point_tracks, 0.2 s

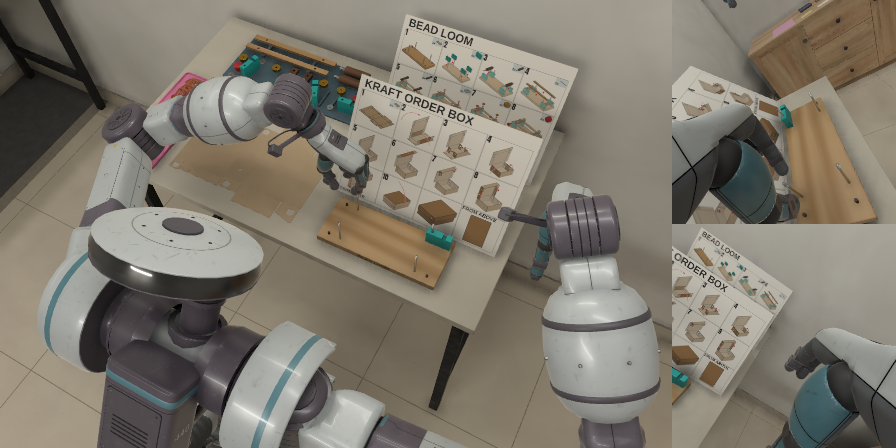R 374 24 1074, 4 52 85, 47 -76 45, 119, tips 21 -14 152, 30 130 154, 6 130 155. L 21 -86 1388, 5 53 85, -96 -22 20, 14, tips 21 -33 153, 23 -81 155, 9 -54 93. Base. Camera 2068, -5 -53 -85
0: (569.5, 198.4, 0.972)
1: (537.0, 268.6, 1.043)
2: (562.0, 206.9, 1.105)
3: (0.021, -0.014, 0.152)
4: (0.030, 0.130, 0.154)
5: (0.006, 0.130, 0.155)
10: (342.0, 151.6, 1.286)
11: (337.1, 183.4, 1.391)
12: (351.7, 186.5, 1.384)
13: (0.021, -0.033, 0.153)
14: (0.023, -0.081, 0.155)
15: (0.009, -0.054, 0.093)
base: (0.000, 0.000, 0.000)

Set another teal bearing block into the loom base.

0: (569.5, 198.1, 0.972)
1: (537.1, 268.5, 1.043)
2: (562.1, 206.9, 1.105)
10: (317.6, 135.5, 1.312)
11: (315.6, 168.6, 1.416)
12: (326.7, 170.5, 1.412)
13: (0.022, -0.037, 0.152)
14: (0.024, -0.078, 0.154)
15: (0.009, -0.054, 0.092)
